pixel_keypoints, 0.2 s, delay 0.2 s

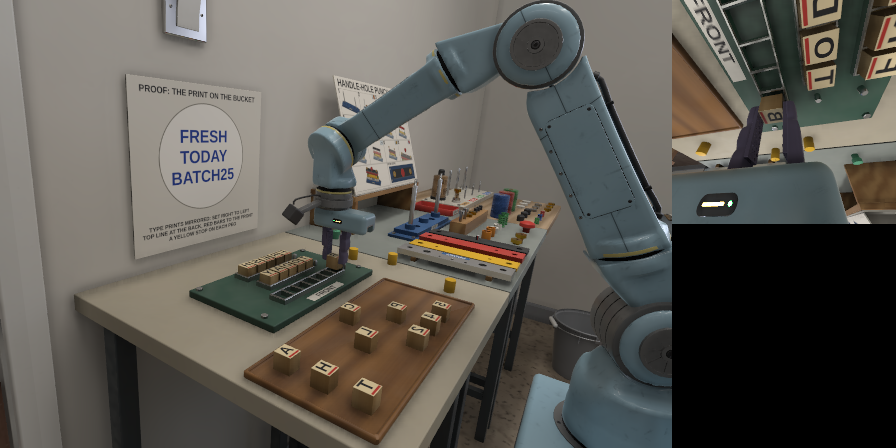R -11 54 751, -7 96 25, -84 -19 51, 23. Camera 291, 8 -96 -25

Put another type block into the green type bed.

R497456504501555506484548502
